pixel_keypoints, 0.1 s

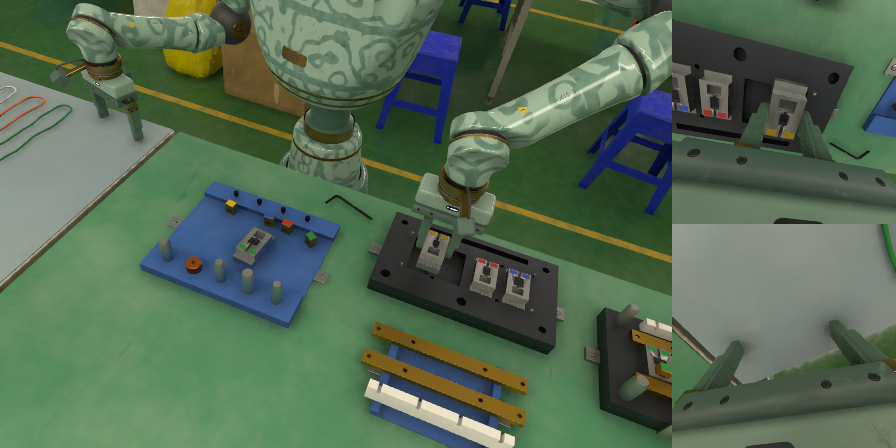R -476 -222 1007, -11 68 73, -80 -49 35, 110. L 166 34 760, -12 68 73, -93 -34 16, 38. Base. Camera 644, 11 -68 -73

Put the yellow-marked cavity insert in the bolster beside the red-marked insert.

R271274500 L641458512603527510631541512 B500500500
